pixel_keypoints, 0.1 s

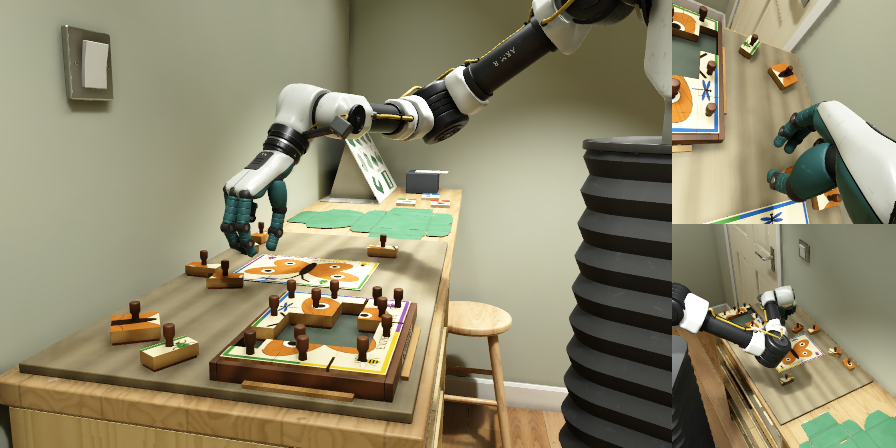R -112 30 848, 1 98 18, -72 13 -68, 26, tips 15 26 124, 24 67 125, 6 68 125, -10 41 66, -22 39 60. Base. Camera 277, 1 -98 -19

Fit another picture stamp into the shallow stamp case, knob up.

R401405538419519532386524544t500499500i500501500m500500500r500500499l500500499
